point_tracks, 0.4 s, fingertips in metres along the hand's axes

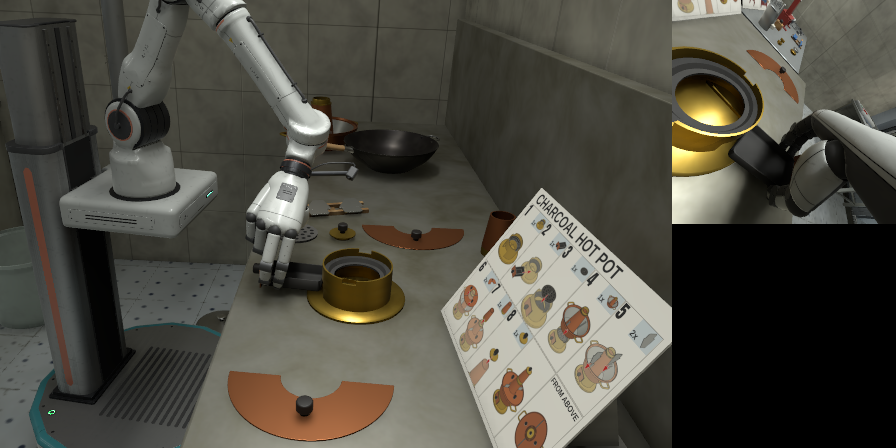R -120 93 1134, -23 87 43, -16 40 -90, 60, tips 21 26 176, 34 108 178, 9 108 178, -14 61 80, -31 59 72. Base. Camera 593, 4 -91 -41
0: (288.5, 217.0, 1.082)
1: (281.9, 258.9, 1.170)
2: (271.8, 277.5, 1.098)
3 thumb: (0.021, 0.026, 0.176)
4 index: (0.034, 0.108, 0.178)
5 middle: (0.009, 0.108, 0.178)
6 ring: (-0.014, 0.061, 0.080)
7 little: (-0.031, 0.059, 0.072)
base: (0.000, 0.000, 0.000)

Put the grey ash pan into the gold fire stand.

0: (297.7, 218.6, 1.077)
1: (289.6, 262.3, 1.158)
2: (281.9, 277.6, 1.099)
3 thumb: (0.023, 0.065, 0.166)
4 index: (0.032, 0.087, 0.174)
5 middle: (0.009, 0.088, 0.172)
6 ring: (-0.015, 0.061, 0.079)
